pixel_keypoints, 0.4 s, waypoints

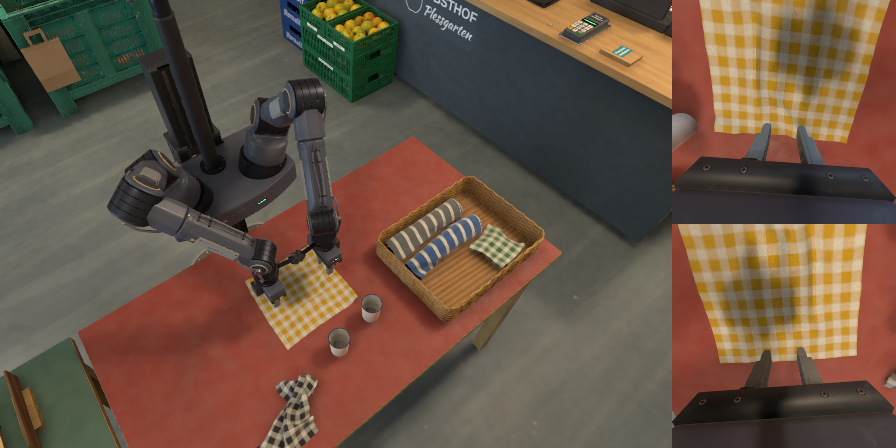R -184 212 1280, 1 59 81, 58 66 -48, 36. L -33 125 1342, 1 59 81, -58 -65 49, 36. Base. Camera 1216, -1 -59 -80

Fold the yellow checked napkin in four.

R433591530433610528443631528 L488540531484563528495581529 B500500500
